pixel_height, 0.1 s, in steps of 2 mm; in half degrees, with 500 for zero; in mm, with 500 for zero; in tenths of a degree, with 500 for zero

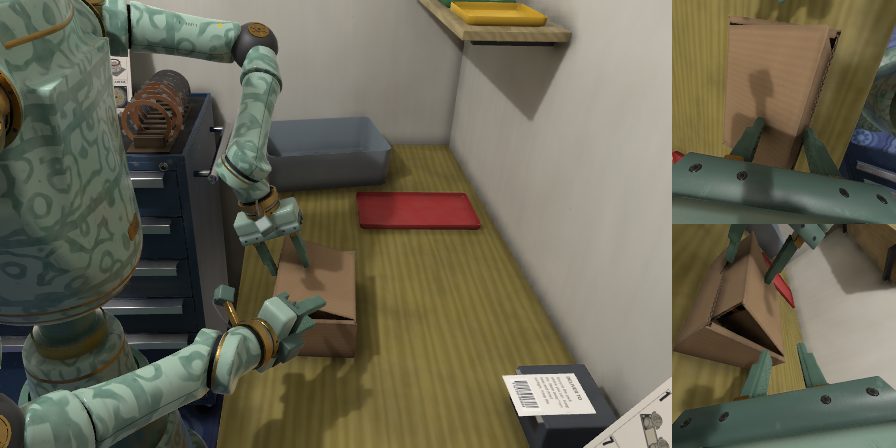R -22 586 682, 57 26 78, 37 -93 3, 35. L -70 596 830, 35 94 -1, -94 35 2, 53. Base. Camera 1507, 2 52 85, 100 -3 0

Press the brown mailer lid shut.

R327324463519508517500 L284271449501500514511 B500500500
